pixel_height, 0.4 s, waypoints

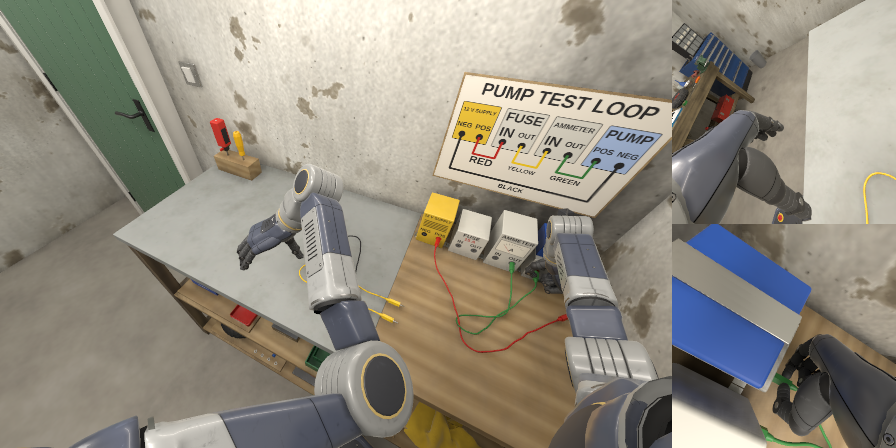R 565 656 418, -23 93 28, 84 34 -42, 0, tips 17 36 105, 18 57 108, 6 45 62, -10 43 56, -22 42 51. L -144 491 378, 1 100 1, 100 -1 3, 96, tips 15 12 123, 21 -106 124, 4 -106 125, -13 -107 122, -28 -104 102. Base. Camera 688, 0 72 70, 100 0 0

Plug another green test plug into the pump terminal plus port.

R531275034501499500500t504520487i505479484m500500500r500500500l501499500 L273254196 B500500500
